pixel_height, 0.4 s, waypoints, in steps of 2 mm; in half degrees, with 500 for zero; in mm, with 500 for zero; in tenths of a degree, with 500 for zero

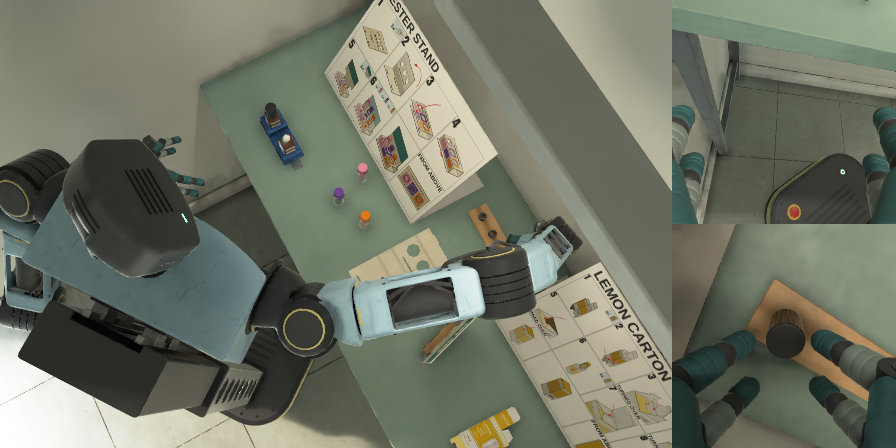R 408 1338 251, 1 100 0, -86 0 52, 35, tips 19 -26 131, 19 25 131, -19 26 131, -19 -26 131. L -341 1369 479, 72 64 26, 49 -21 -85, 112, tips 19 66 131, 19 -66 131, -19 -66 131, -19 66 131. Base. Camera 2177, 0 97 24, 100 0 0

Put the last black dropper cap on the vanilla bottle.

R521261417500500500499t500500500i500500500r500499500 L184166401500500500500 B500500500
